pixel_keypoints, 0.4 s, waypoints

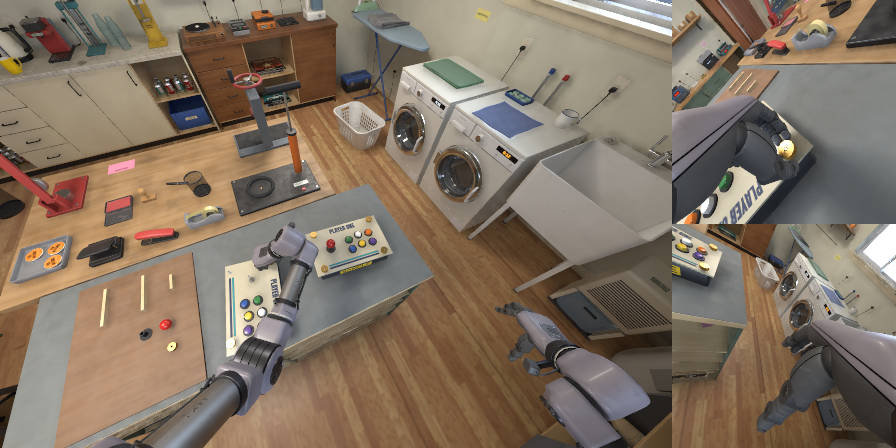R 459 290 600, 0 54 84, 20 -82 53, 96, tips 15 -12 123, 26 105 124, 5 106 125, -16 106 122, -40 102 103. L -245 138 840, 0 54 84, 100 3 -2, 32, tips 15 -23 124, 23 -70 125, 5 -70 126, -11 -40 66, -27 -38 59. Base. Head 11 57. Camera 855, 0 -54 -84

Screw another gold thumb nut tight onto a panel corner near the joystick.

R704649500 L425532500439554500430553500t500496500i500505500m500505500r500500500l500500500 B500500500 E499500
